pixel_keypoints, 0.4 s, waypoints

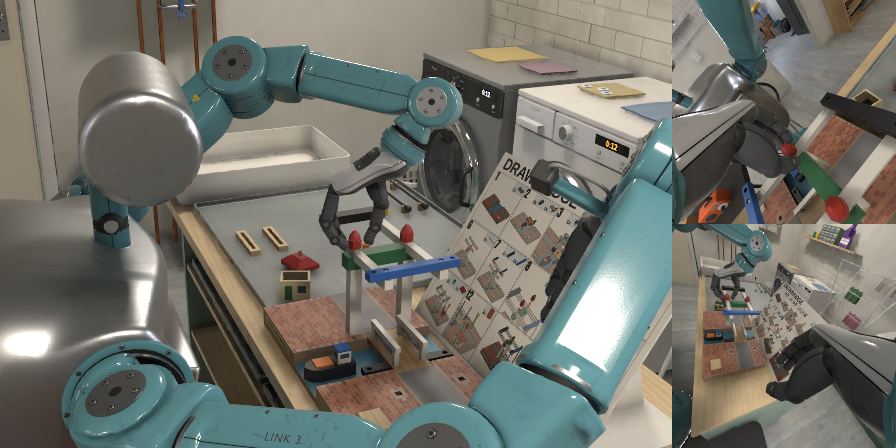R 213 73 803, -35 79 50, 40 -36 84, 32, tips 15 23 124, 21 70 125, 4 70 125. L 28 18 1191, 0 92 39, 99 -6 15, 23, tips 15 -27 124, 21 -65 125, 4 -65 125. Base. Camera 673, 1 -92 -39

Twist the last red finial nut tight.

R782463501713627503721595498t500500500i500499500m500500500 L519398499525511509511524490t500500500i500500500m500500500
